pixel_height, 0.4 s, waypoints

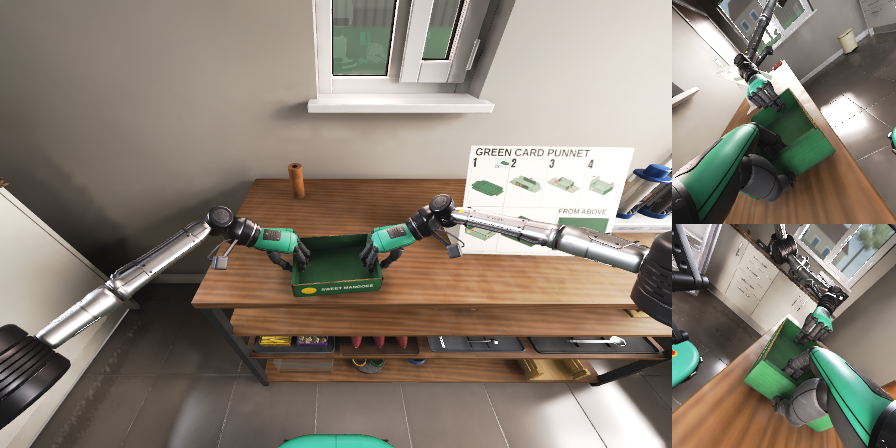R 102 482 367, -26 97 -4, -96 -26 -12, 11, tips 15 33 124, 23 58 125, 7 59 124, -10 42 58, -22 41 53. L -105 482 368, 26 96 3, -96 26 -9, 9, tips 15 -33 124, 24 -57 124, 6 -57 124, -10 -42 58, -22 -41 53. Base. Head 0 35. Camera 508, 0 67 75, 100 0 0

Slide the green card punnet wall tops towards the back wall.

R372263024500500500489t500505499i500500500m500500500r500500500l501500501 L296263023499500500491t501495499i500501500m500501500r500500500l500500500 B500500500
